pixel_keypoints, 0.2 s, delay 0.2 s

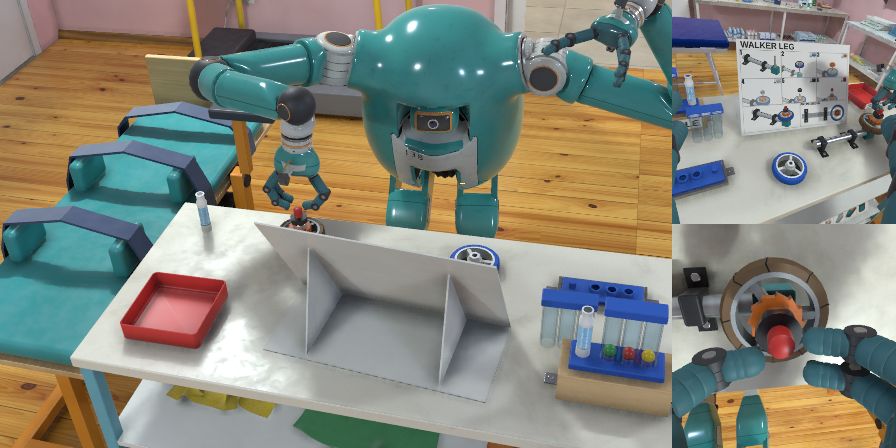R -78 -34 1741, -2 79 62, -96 -18 20, 22, tips 0 -20 129, 12 19 130, -12 19 130. L 466 -304 1631, -65 62 -44, -75 -44 50, 126, tips 0 75 145, 12 -74 147, -12 -74 147. Base. Camera 1128, -8 -80 -59

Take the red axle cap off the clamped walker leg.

R460406503472483503450477503t500500500i500501500m500501500 L777209500
